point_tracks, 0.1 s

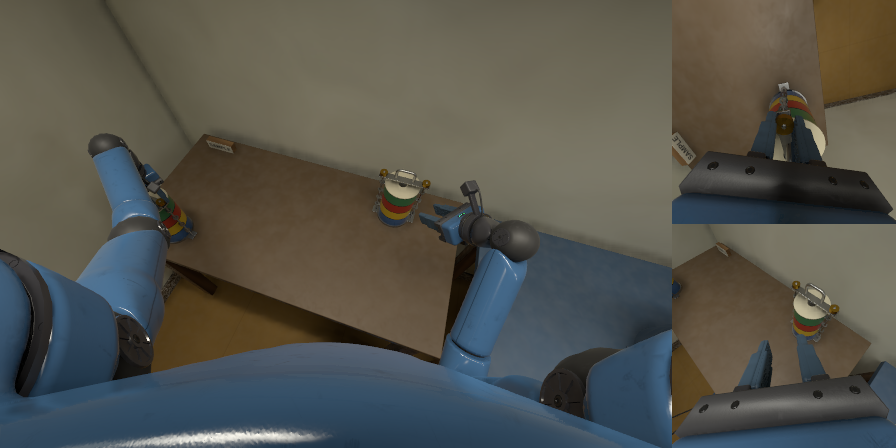R 241 -25 694, -34 -25 91, 85 -50 19, 36. L -557 -72 867, 0 50 87, -69 62 -36, 24. Base. Camera 1697, 0 -50 -87
0: (467.8, 225.3, 0.585)
1: (421.8, 218.7, 0.688)
2: (439.3, 207.8, 0.699)
10: (134.5, 175.6, 0.763)
11: (152.0, 204.5, 0.859)
12: (165.0, 196.1, 0.875)
base: (0.000, 0.000, 0.000)

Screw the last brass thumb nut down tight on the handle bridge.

0: (467.7, 225.2, 0.585)
1: (421.8, 218.7, 0.689)
2: (439.2, 207.7, 0.699)
10: (134.4, 175.7, 0.763)
11: (155.2, 201.2, 0.865)
12: (162.0, 199.3, 0.869)
